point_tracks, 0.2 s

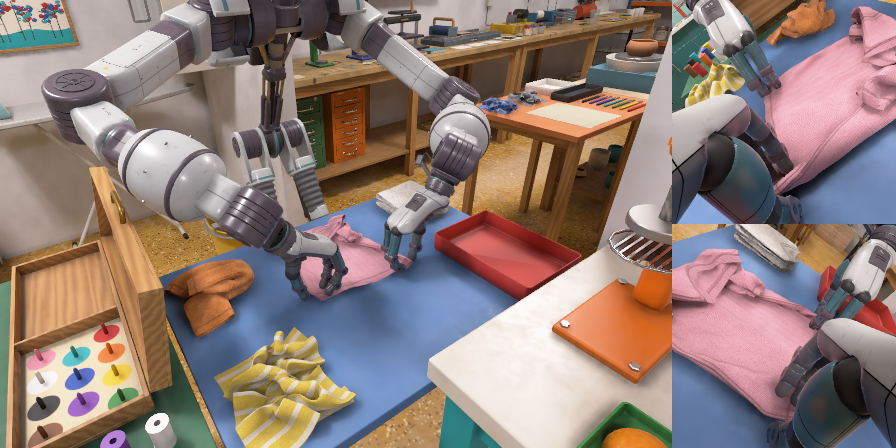R -44 134 872, 4 85 52, 85 -30 43, 29, tips 21 33 153, 30 82 154, 6 82 155. L 158 77 954, 4 86 52, 81 -33 48, 28, tips 22 -34 153, 30 -82 154, 6 -82 154. Base. Camera 585, -5 -86 -51
0: (309.9, 239.3, 0.810)
1: (303.9, 291.0, 0.862)
2: (324.2, 282.5, 0.883)
3: (0.021, 0.033, 0.153)
4: (0.030, 0.082, 0.154)
5: (0.006, 0.082, 0.155)
10: (405.9, 211.3, 0.892)
11: (411.0, 252.8, 0.965)
12: (395.9, 260.4, 0.942)
13: (0.022, -0.034, 0.153)
14: (0.030, -0.082, 0.154)
15: (0.006, -0.082, 0.154)
base: (0.000, 0.000, 0.000)

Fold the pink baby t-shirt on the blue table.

0: (310.2, 239.7, 0.810)
1: (304.2, 291.4, 0.862)
2: (324.2, 283.0, 0.883)
4: (0.030, 0.083, 0.154)
10: (405.8, 212.4, 0.893)
11: (411.1, 253.6, 0.967)
12: (395.9, 261.4, 0.944)
14: (0.030, -0.082, 0.155)
15: (0.006, -0.082, 0.155)
